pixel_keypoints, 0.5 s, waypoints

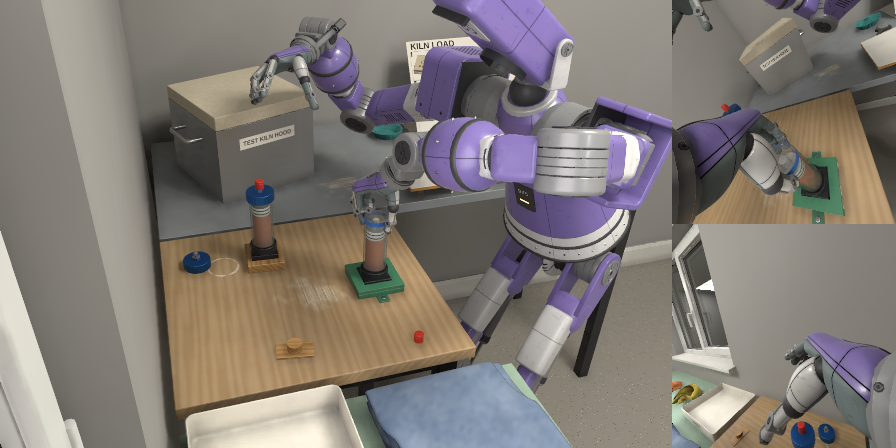R -94 -247 1252, 12 94 -33, -84 -8 -54, 96, tips 15 -12 123, 21 106 124, 4 106 125, -13 107 122. L 80 -4 1264, 1 85 53, 71 37 -60, 42, tips 16 -18 124, 23 -74 125, 6 -74 125, -10 -41 58. Base. Camera 818, 0 -85 -53

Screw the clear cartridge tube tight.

R446236500 L540414501538504500538486502t501486498i499508499m500506498r500499498 B500500500
